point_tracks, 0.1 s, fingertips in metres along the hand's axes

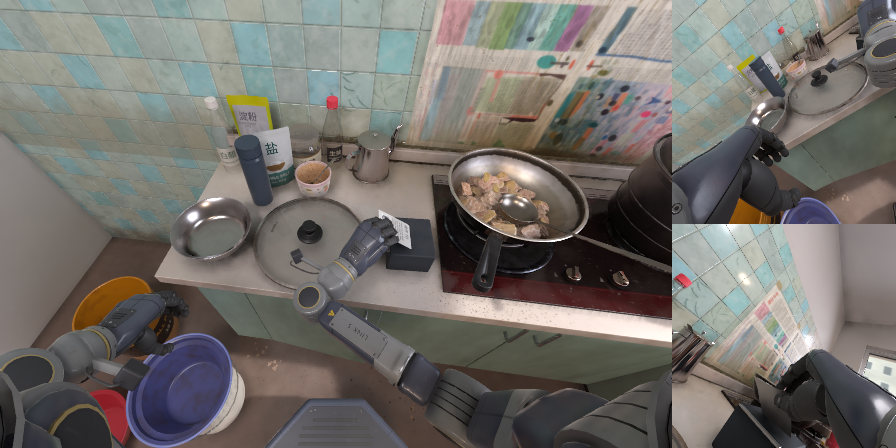R 109 12 671, 62 -21 76, 33 -81 -49, 0, tips 15 42 124, 21 55 125, 4 52 125, -12 49 122, -28 51 109. L -300 195 532, 9 55 83, -8 84 -54, 46, tips 15 -16 125, 21 -78 126, 4 -78 125, -13 -78 122, -27 -80 109. Base. Head 0 52. Camera 1467, 0 -61 -79
0: (352.3, 241.5, 0.580)
1: (379.7, 231.5, 0.676)
2: (383.2, 224.7, 0.667)
3 thumb: (0.015, 0.042, 0.124)
4 index: (0.021, 0.055, 0.125)
5 middle: (0.004, 0.052, 0.125)
6 ring: (-0.012, 0.049, 0.122)
7 little: (-0.028, 0.051, 0.109)
10: (128.6, 308.8, 0.433)
11: (166.0, 347.3, 0.514)
12: (179.9, 310.2, 0.550)
13 thumb: (0.015, -0.016, 0.125)
14 index: (0.021, -0.078, 0.126)
15 middle: (0.004, -0.078, 0.125)
16 ring: (-0.013, -0.078, 0.122)
17 little: (-0.027, -0.080, 0.109)
base: (0.000, 0.000, 0.000)
head: (-0.001, 0.909)

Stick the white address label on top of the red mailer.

0: (348.6, 237.7, 0.555)
1: (377.7, 227.8, 0.651)
2: (381.3, 220.6, 0.641)
3 thumb: (0.016, 0.049, 0.121)
4 index: (0.021, 0.050, 0.123)
5 middle: (0.004, 0.050, 0.124)
6 ring: (-0.012, 0.048, 0.122)
10: (128.6, 308.9, 0.432)
11: (166.0, 347.5, 0.514)
12: (180.0, 310.0, 0.550)
